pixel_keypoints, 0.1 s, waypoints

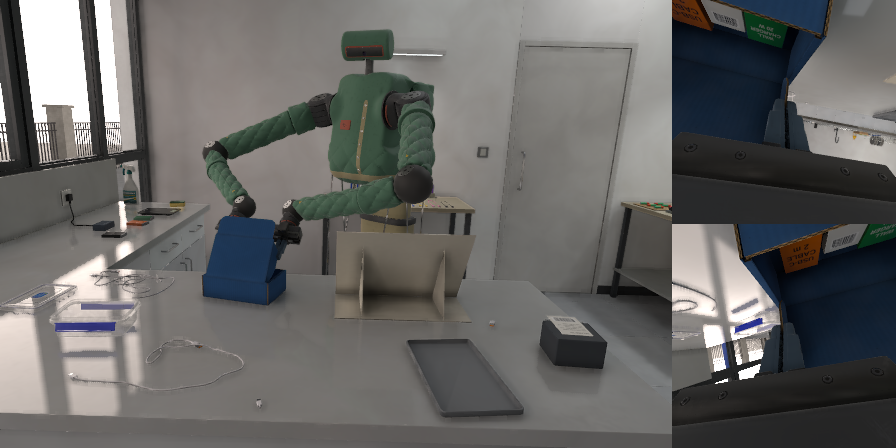R -402 88 1562, -25 73 -63, 95 7 -30, 2. L -201 107 1508, -22 74 -63, 97 9 -23, 2. Base. Camera 590, 2 -97 -23

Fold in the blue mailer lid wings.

R400502505385537502388538504 L452509504443547503440547502 B500500500
